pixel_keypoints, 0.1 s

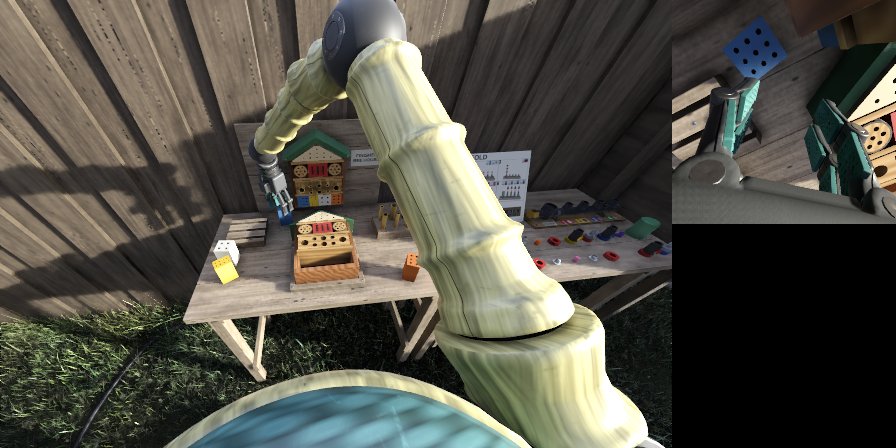R -214 -68 873, 8 73 68, 81 35 -47, 60. Base. Camera 668, 0 -74 -67

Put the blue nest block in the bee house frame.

R436430515438463517450474510 B500500500
